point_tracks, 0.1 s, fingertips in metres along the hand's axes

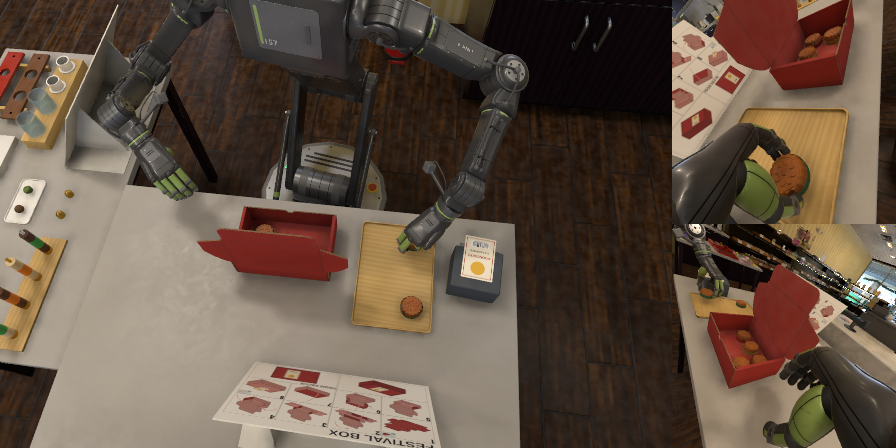R -375 -109 1241, 35 47 81, 52 63 -58, 57, tips 15 11 124, 21 83 125, 4 83 125, -12 83 121, -27 85 109. L 204 37 1282, 0 36 93, 80 -56 21, 49, tips 15 -16 124, 24 -80 125, 6 -80 125, -10 -41 58, -21 -40 52. Base. Camera 2011, -4 -43 -90
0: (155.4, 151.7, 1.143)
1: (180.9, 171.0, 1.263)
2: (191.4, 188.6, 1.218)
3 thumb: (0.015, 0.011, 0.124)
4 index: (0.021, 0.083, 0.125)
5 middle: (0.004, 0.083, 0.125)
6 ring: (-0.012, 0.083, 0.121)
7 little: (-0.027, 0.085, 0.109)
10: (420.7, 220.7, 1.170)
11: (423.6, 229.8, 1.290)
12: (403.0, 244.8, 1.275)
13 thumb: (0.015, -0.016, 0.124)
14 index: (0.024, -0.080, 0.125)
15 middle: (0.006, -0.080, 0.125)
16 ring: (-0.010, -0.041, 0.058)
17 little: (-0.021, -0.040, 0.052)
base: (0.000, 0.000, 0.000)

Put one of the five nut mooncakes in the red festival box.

0: (155.4, 151.7, 1.143)
1: (180.8, 171.0, 1.263)
2: (191.4, 188.5, 1.218)
6 ring: (-0.012, 0.082, 0.122)
10: (411.1, 214.3, 1.144)
11: (412.3, 225.5, 1.262)
12: (396.0, 237.7, 1.250)
13 thumb: (0.016, -0.030, 0.123)
14 index: (0.023, -0.073, 0.125)
15 middle: (0.006, -0.072, 0.123)
16 ring: (-0.011, -0.041, 0.057)
